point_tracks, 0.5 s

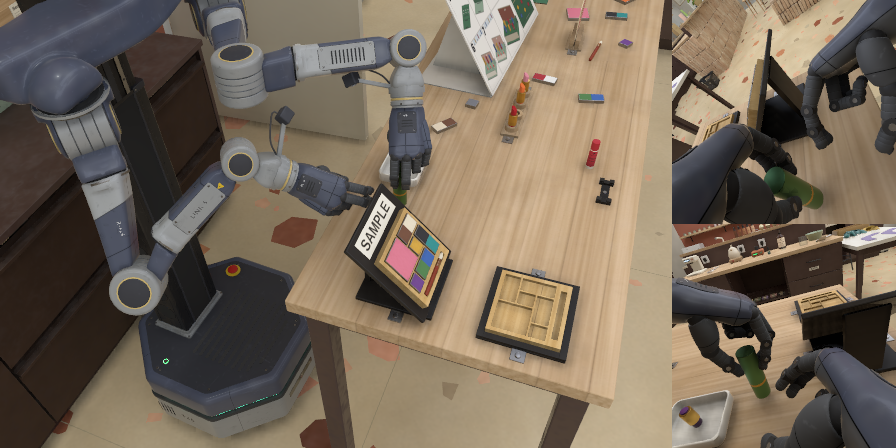R 37 -72 1205, 58 2 81, 72 46 -52, 47, tips 15 16 124, 24 77 126, 6 77 125, -10 40 63, -22 40 58. L 123 -91 1199, 7 68 73, 3 -73 68, 18, tips 15 -29 124, 25 -63 125, 6 -62 125, -10 -43 56, -22 -42 51. Base. Camera 896, -8 -69 -72
0: (316.3, 181.4, 1.107)
1: (341.5, 178.4, 1.222)
2: (366.7, 193.4, 1.187)
3: (0.015, 0.016, 0.124)
4: (0.024, 0.077, 0.126)
5: (0.006, 0.077, 0.125)
6: (-0.010, 0.040, 0.063)
7: (-0.022, 0.040, 0.058)
10: (399.1, 126.5, 1.112)
11: (398.6, 169.3, 1.212)
12: (399.4, 182.8, 1.186)
13: (0.015, -0.029, 0.124)
14: (0.025, -0.063, 0.125)
15: (0.006, -0.062, 0.125)
16: (-0.010, -0.043, 0.056)
17: (-0.022, -0.042, 0.051)
base: (0.000, 0.000, 0.000)

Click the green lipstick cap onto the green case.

0: (289.0, 170.4, 1.086)
1: (317.0, 168.5, 1.201)
2: (342.0, 183.4, 1.166)
3: (0.015, 0.015, 0.124)
5: (0.007, 0.077, 0.125)
6: (-0.010, 0.040, 0.066)
7: (-0.022, 0.039, 0.059)
10: (432.0, 146.3, 1.083)
11: (429.2, 191.3, 1.179)
12: (430.2, 200.1, 1.163)
13: (0.018, -0.055, 0.115)
14: (0.021, -0.047, 0.119)
15: (0.005, -0.050, 0.119)
16: (-0.010, -0.043, 0.055)
17: (-0.021, -0.041, 0.051)
